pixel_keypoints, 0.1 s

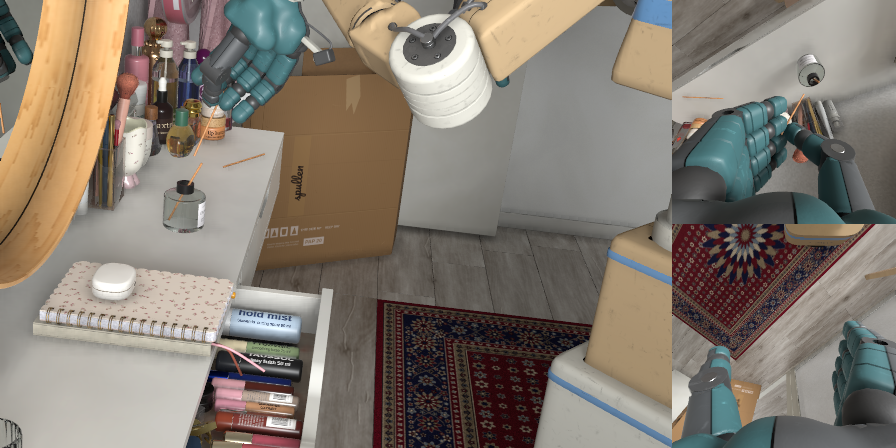R 281 -293 2087, -10 92 39, -74 19 -65, 156, tips 0 -96 181, 43 93 184, 14 93 184, -14 93 184, -43 93 184. L -167 -195 1480, -54 71 46, -44 22 -87, 0, tips 0 13 180, 43 -6 183, 14 -6 183, -14 -6 183, -43 -6 183. Camera 605, 11 -92 -39

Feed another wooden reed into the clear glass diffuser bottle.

R645198500662279500607292500 L411197483370301487377296487t500497499i500501499m500501499r500501499l500501499
